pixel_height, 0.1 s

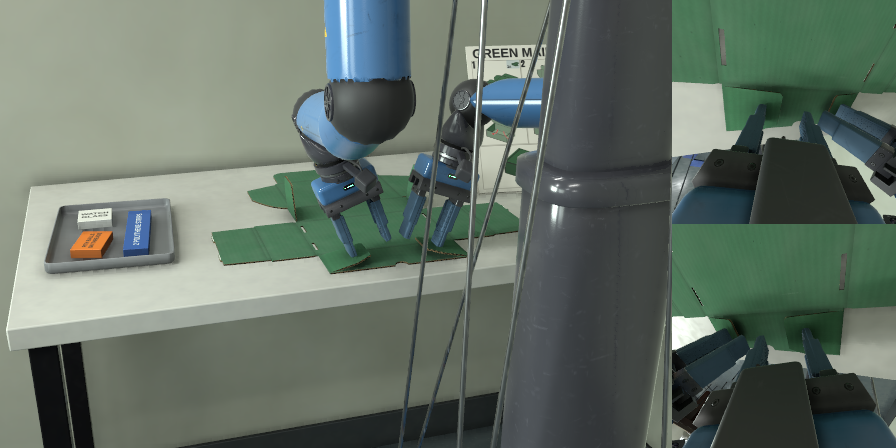R 139 502 1241, -33 94 -10, 90 35 25, 50. L 48 502 1215, 34 94 9, 90 -35 26, 50. Base. Camera 537, 0 36 93, 100 0 0

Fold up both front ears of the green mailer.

R434215063505500483501 L355223063495500518501 B500500500
